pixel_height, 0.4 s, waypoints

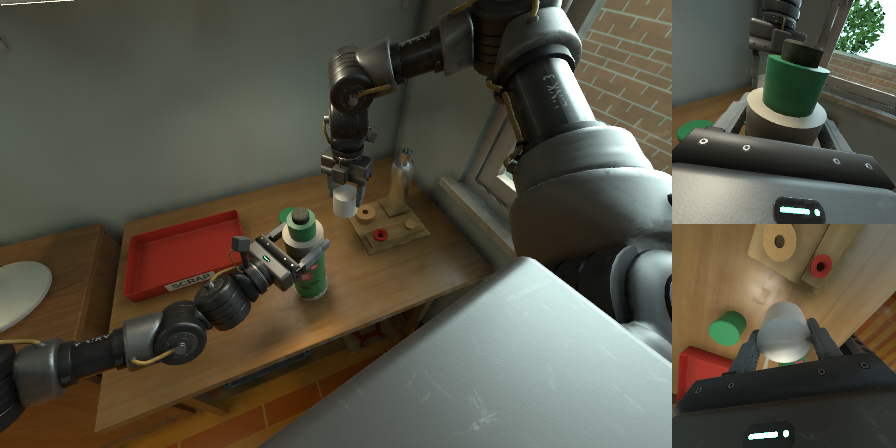R 25 475 496, 0 100 -1, 89 -1 -46, 63. L -58 452 360, 68 -1 74, 74 0 -68, 83. Base. Camera 659, 0 76 65, 100 0 0

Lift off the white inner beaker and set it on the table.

R330203103501500500495 L308235198499500501490 B500500500
